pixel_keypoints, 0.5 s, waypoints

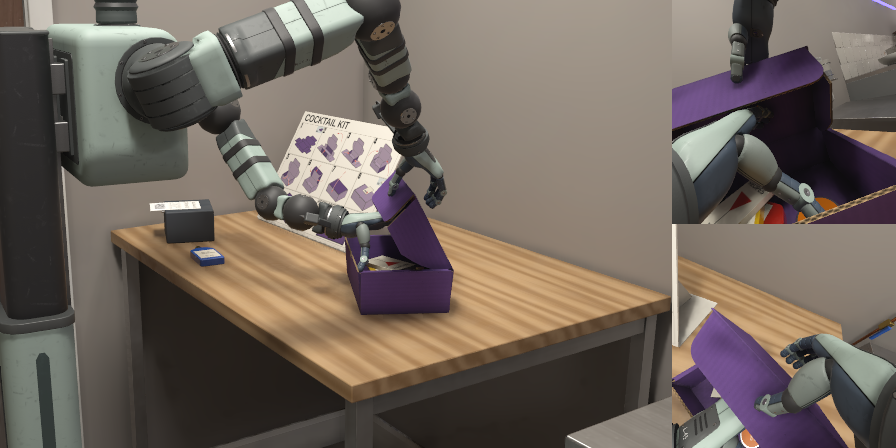R 140 -55 1636, -33 79 52, 92 14 36, 62, tips 13 2 104, 18 77 105, 3 76 105, -11 77 102. L 110 52 1621, 56 76 -32, -82 57 -9, 81, tips 16 32 88, 17 -110 90, 4 -111 91, -11 -111 88. Base. Camera 1307, 1 -97 -25

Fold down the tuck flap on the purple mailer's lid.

R587378494555457501584460494t501519500i500487500m500494500r500492500 L521468500537563500578519500t499511488i501498498m499500500r500500500 B500500500
